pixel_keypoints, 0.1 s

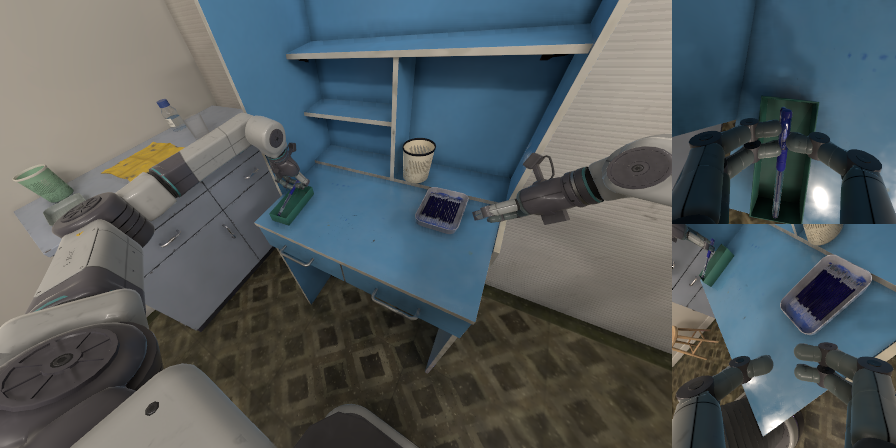R 321 -18 502, -42 25 87, 89 -10 45, 20, tips 0 -19 130, 12 18 131, -12 18 131. L -138 -129 794, 17 42 89, 92 26 -30, 2, tips 0 11 127, 12 -10 131, -12 -8 131. Camera 536, -15 -66 -74

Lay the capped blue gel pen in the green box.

R711458500639488503648485497t500500500i500500500m500500500 L449414514462448514460447510t500489495i500515490m500515487
